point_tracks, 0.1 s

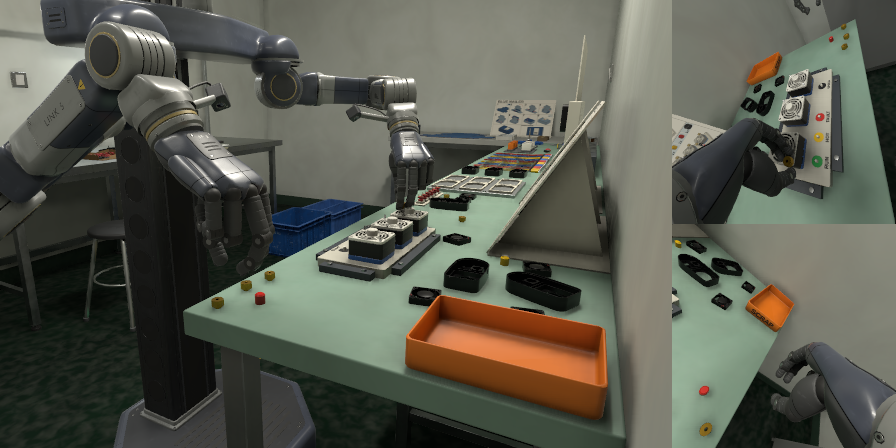R -111 36 511, -1 97 26, 88 13 -45, 23, tips 15 28 124, 24 66 126, 6 66 125, -10 40 66, -22 39 59. L 133 -47 941, 0 96 26, -13 -26 96, 17, tips 15 -31 124, 24 -63 126, 7 -63 125, -10 -40 66, -21 -39 60. Base. Camera 267, 0 -97 -26
0: (227.5, 145.2, 0.480)
1: (217.8, 252.8, 0.521)
2: (249.0, 259.1, 0.501)
3: (0.015, 0.028, 0.124)
4: (0.024, 0.066, 0.126)
5: (0.006, 0.066, 0.125)
6: (-0.010, 0.040, 0.066)
7: (-0.022, 0.039, 0.059)
10: (403.3, 139.3, 0.910)
11: (398.8, 197.6, 0.959)
12: (403.6, 201.5, 0.924)
13: (0.015, -0.031, 0.124)
14: (0.024, -0.063, 0.126)
15: (0.007, -0.063, 0.125)
16: (-0.010, -0.040, 0.066)
17: (-0.021, -0.039, 0.060)
base: (0.000, 0.000, 0.000)

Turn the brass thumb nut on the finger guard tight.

0: (227.3, 145.2, 0.480)
1: (217.7, 252.8, 0.521)
2: (248.8, 259.1, 0.501)
4: (0.024, 0.066, 0.125)
7: (-0.021, 0.039, 0.060)
10: (403.1, 139.5, 0.909)
11: (395.8, 198.0, 0.957)
12: (405.9, 201.7, 0.925)
